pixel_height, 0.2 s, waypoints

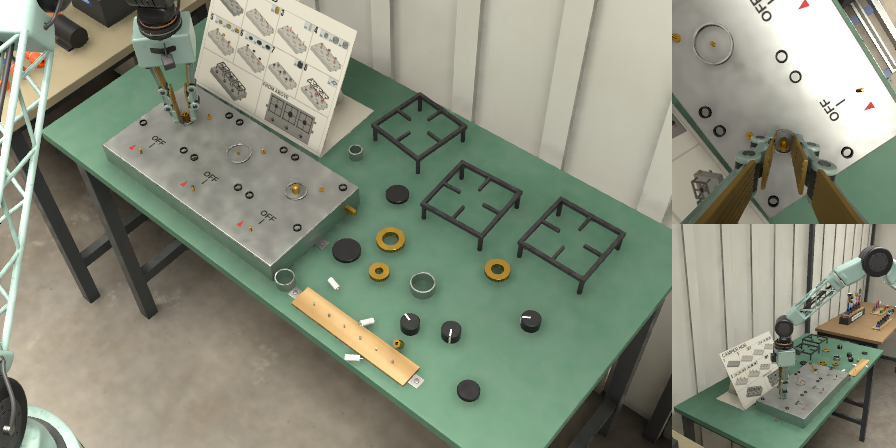R -432 1349 1447, 0 100 0, -100 0 -8, 25. Camera 1435, -5 78 63, 100 6 0

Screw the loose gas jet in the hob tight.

R182109087500423500500
